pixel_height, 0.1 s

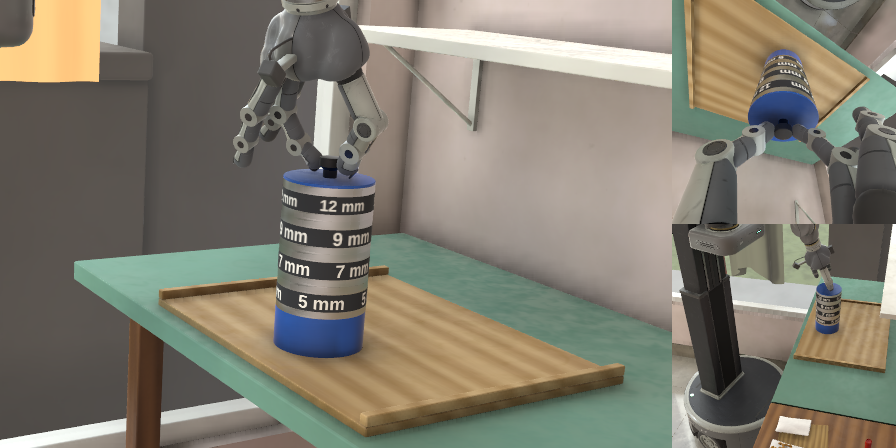R 6 195 1239, 17 93 31, -86 -2 52, 21, tips 0 -24 175, 30 98 175, 0 20 178, -30 104 173. Camera 427, 2 22 98, 100 -7 0

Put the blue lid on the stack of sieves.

R328153232500500500486t500501499i500500500m500498499r500501499
